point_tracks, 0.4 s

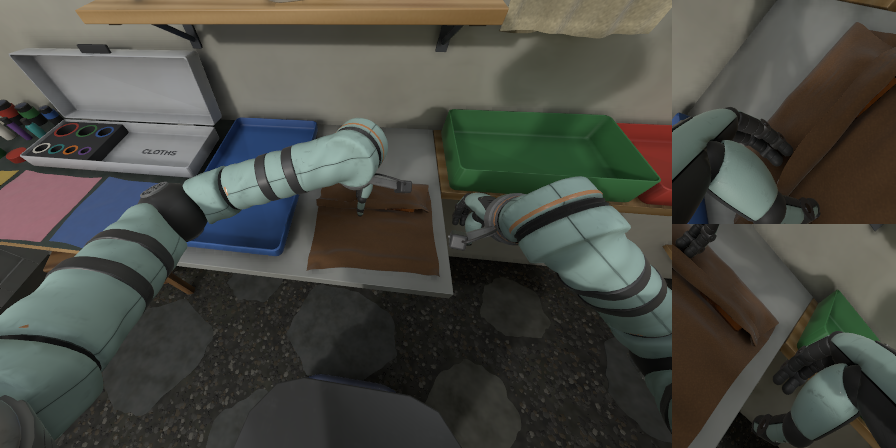R 226 12 440, 4 54 84, 14 -83 53, 32, tips 13 17 105, 17 61 105, 4 62 106. L 56 -47 529, 1 68 73, -15 72 -67, 44, tips 13 -11 104, 18 -67 105, 3 -67 105. Base. Head 9 41. Camera 454, -4 -55 -83
0: (493.4, 185.2, 0.339)
1: (461.7, 242.4, 0.426)
2: (457.8, 218.1, 0.454)
3: (0.013, 0.017, 0.105)
4: (0.017, 0.061, 0.105)
5: (0.004, 0.062, 0.106)
10: (364.6, 152.2, 0.442)
11: (359.4, 211.5, 0.508)
12: (361.6, 192.1, 0.551)
13: (0.013, -0.011, 0.104)
14: (0.018, -0.067, 0.105)
15: (0.003, -0.067, 0.105)
base: (0.000, 0.000, 0.000)
head: (0.149, 0.719)

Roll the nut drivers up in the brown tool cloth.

0: (493.4, 185.2, 0.339)
1: (461.8, 242.4, 0.426)
2: (457.8, 218.0, 0.454)
4: (0.017, 0.062, 0.106)
10: (363.7, 159.6, 0.431)
11: (358.4, 219.3, 0.497)
12: (360.7, 198.9, 0.540)
head: (0.147, 0.720)
